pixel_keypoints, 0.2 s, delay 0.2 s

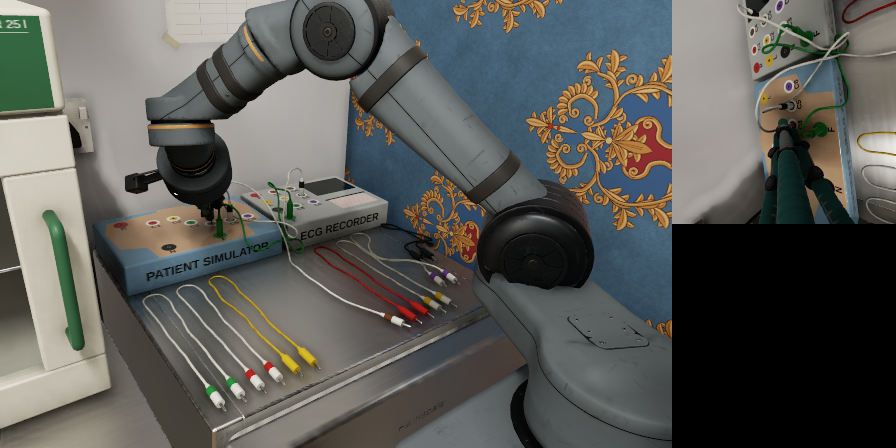R -222 -30 908, -11 32 94, 87 50 -6, 13. Camera 451, 5 -91 -41

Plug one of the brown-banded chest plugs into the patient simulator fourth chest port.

R364450509369484508378492508
